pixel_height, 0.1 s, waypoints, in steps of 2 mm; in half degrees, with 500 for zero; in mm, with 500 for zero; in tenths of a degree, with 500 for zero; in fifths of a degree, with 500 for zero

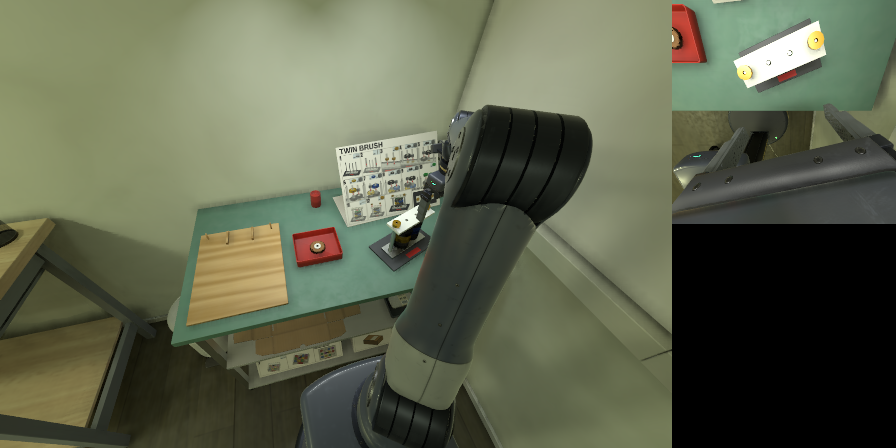R 276 467 508, -1 100 0, 86 1 51, 110. Base. Head -16 46. Camera 1543, 0 72 69, 100 0 0

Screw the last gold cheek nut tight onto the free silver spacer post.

R437208539500491499500 E499500
